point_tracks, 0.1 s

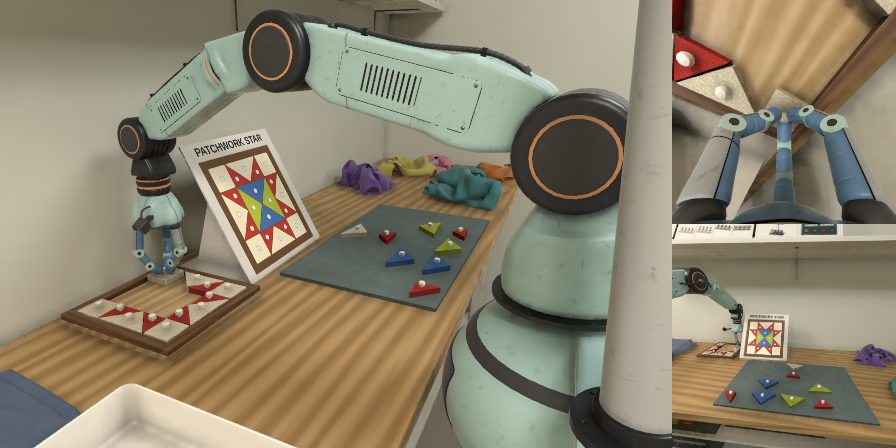R -334 82 912, 0 94 33, -90 -14 40, 8, tips 0 -12 146, 10 7 146, -10 6 146. Base. Camera 419, 1 -95 -33
0: (155.9, 206.1, 0.872)
1: (169.3, 266.0, 0.907)
2: (158.5, 263.5, 0.918)
3: (0.000, -0.012, 0.146)
4: (0.010, 0.007, 0.146)
5: (-0.010, 0.006, 0.146)
base: (0.000, 0.000, 0.000)

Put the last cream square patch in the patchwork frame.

0: (156.3, 207.5, 0.874)
1: (168.1, 266.9, 0.910)
2: (160.3, 265.0, 0.918)
3: (0.000, -0.007, 0.144)
4: (0.004, 0.004, 0.143)
5: (-0.004, 0.002, 0.143)
